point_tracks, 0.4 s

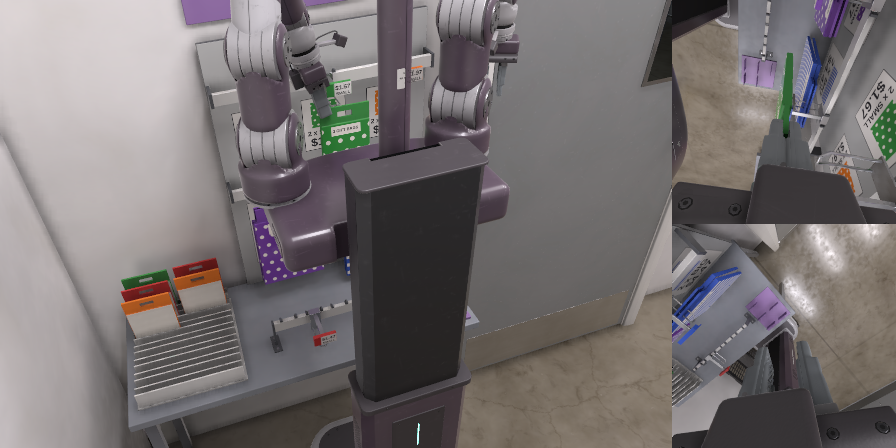R 366 -318 1301, 7 79 61, 98 8 -20, 26. L -28 -259 1258, 28 72 64, -31 -56 77, 4. Base. Camera 1184, -6 -79 -61
0: (496.0, 37.3, 1.228)
1: (480.3, 87.7, 1.306)
2: (500.3, 88.2, 1.297)
10: (306.1, 61.8, 1.181)
11: (321.3, 107.2, 1.267)
12: (324.4, 111.5, 1.249)
base: (0.000, 0.000, 0.000)

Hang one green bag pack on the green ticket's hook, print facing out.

0: (496.1, 37.3, 1.228)
1: (480.3, 87.7, 1.306)
2: (500.3, 88.2, 1.297)
10: (304.4, 60.8, 1.188)
11: (320.0, 106.2, 1.272)
12: (322.5, 109.7, 1.257)
